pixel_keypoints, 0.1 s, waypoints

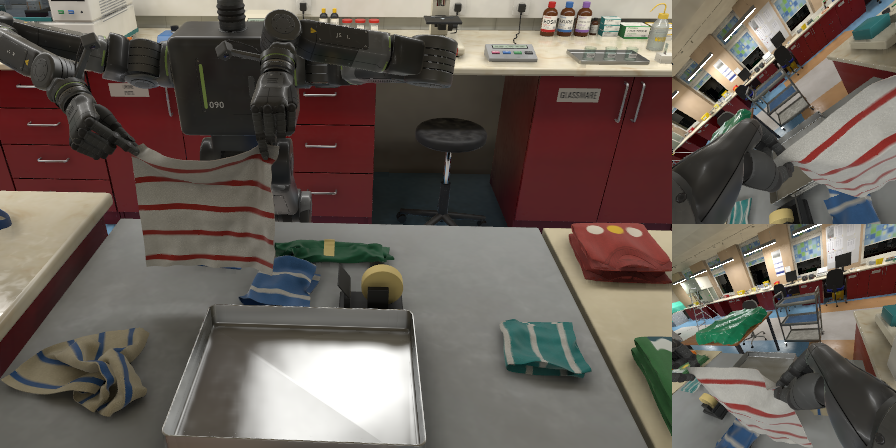R -361 -133 1009, 79 57 24, -4 43 -90, 0, tips 14 39 125, 17 51 126, 6 45 63, -10 43 56, -22 42 51. L -122 -128 1004, 0 95 31, 5 -31 95, 0, tips 16 -40 123, 17 -54 124, 7 -45 63, -10 -43 56, -22 -42 51. Base. Camera 1520, 0 -86 -51

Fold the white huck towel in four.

R238321507300381507296386507t502517494i503486495m500500500r500500500l500500500 L430285508433386508431389508t501492497i501507498m500500500r500500499l501501501 B499501500
